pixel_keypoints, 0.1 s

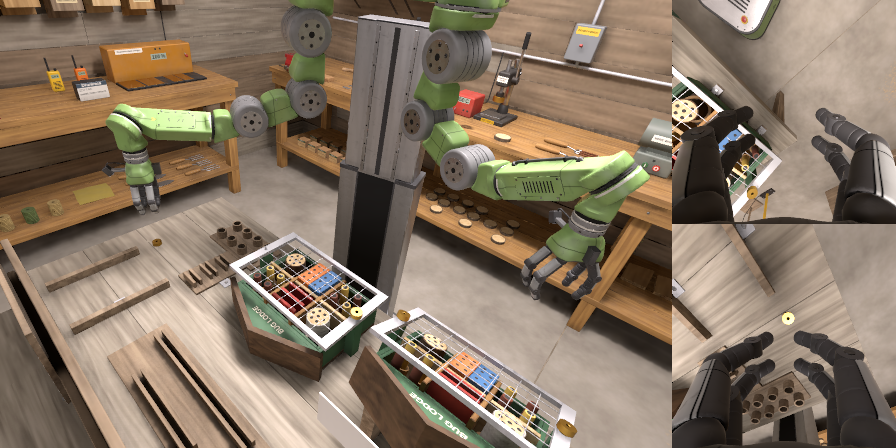R -547 -52 1107, -5 82 57, -27 -56 78, 22, tips 18 -19 147, 18 19 147, -18 19 147, -18 -19 147. L 444 130 773, -7 82 57, 100 2 9, 70, tips 19 43 147, 18 -43 147, -18 -43 147, -18 43 147. Base. Camera 1581, 7 -82 -57

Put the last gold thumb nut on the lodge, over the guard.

R306443536314502531316488536i500501500m500500500r500499500 L739524500t500500500i500500500m500500500r500500500 B500500500
